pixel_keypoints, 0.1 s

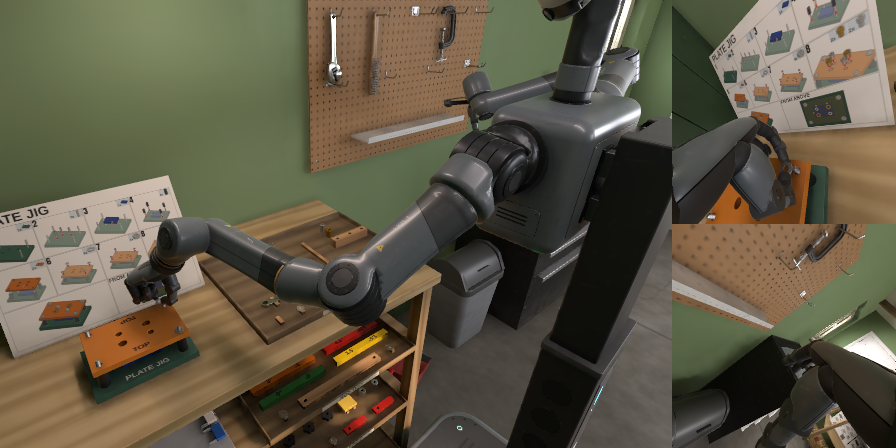R 480 -333 1409, 29 72 64, 28 -70 66, 96, tips 17 -13 122, 29 106 123, 6 107 125, -18 107 121. L -388 172 908, -1 87 50, 97 12 -19, 5, tips 17 -30 108, 25 -59 109, 6 -45 65, -13 -42 58. Base. Camera 687, 1 -87 -49

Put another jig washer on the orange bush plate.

R637304500t500500500i500500500m500500500r500500500 L313547506328616506321613505t501496498i500504498m500500500r500501501 B500500500
